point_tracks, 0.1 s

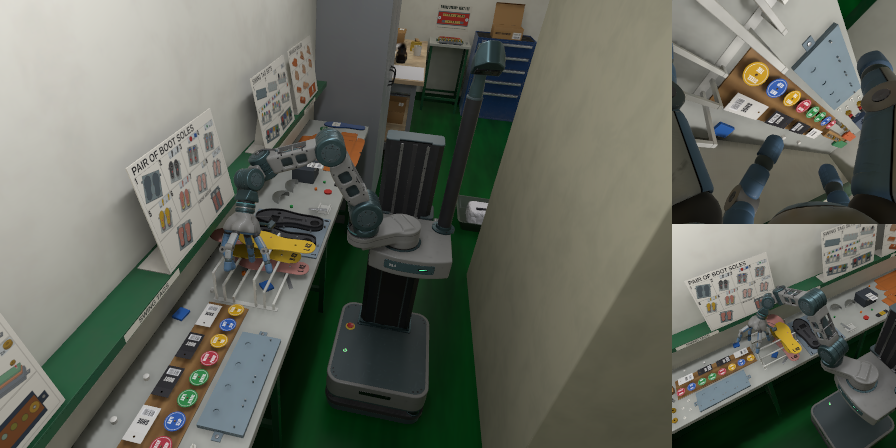R -298 124 1263, -13 99 -5, -14 -6 -99, 160, tips 0 -123 138, 100 0 154, 0 72 158, -14 0 158. Base. Camera 1855, 5 -82 -56
0: (241.9, 224.6, 1.268)
1: (246.9, 263.0, 1.352)
2: (224.4, 265.0, 1.173)
3: (0.000, -0.123, 0.138)
4: (0.100, 0.000, 0.154)
5: (0.000, 0.072, 0.158)
6: (-0.014, 0.000, 0.158)
base: (0.000, 0.000, 0.000)

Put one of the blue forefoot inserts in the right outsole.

0: (241.6, 231.8, 1.284)
1: (249.2, 269.6, 1.367)
2: (222.6, 272.3, 1.191)
3: (0.000, -0.126, 0.136)
5: (0.000, 0.073, 0.158)
6: (-0.014, 0.000, 0.157)
